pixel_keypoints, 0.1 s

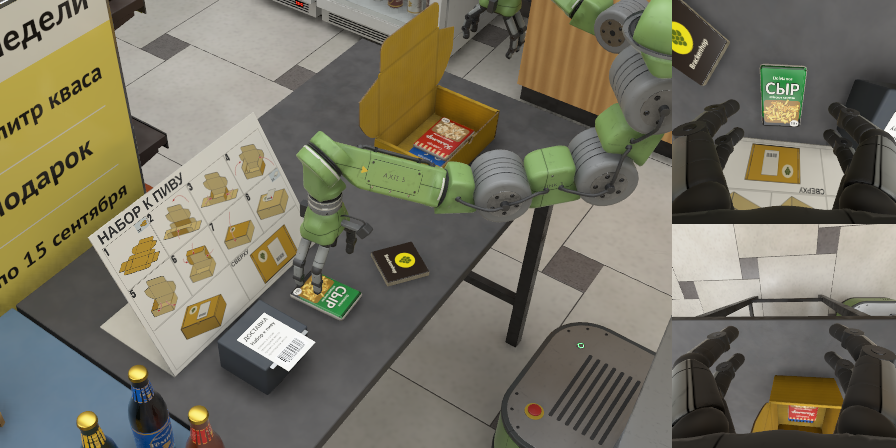R 373 -441 2122, -7 68 73, 80 47 -36, 101, tips 18 -59 147, 18 59 147, -18 58 147, -18 -58 147. L -19 73 1641, 0 72 70, -50 60 -62, 100, tips 18 58 147, 18 -58 147, -18 -57 147, -18 58 147. Base. Camera 1298, 0 -71 -70

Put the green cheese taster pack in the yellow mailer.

R664161500633211499674239501t500500500i500500500m500501500r500499500 L488502510473599512505542508t500495500i500505500m500505500r500495500 B500500500
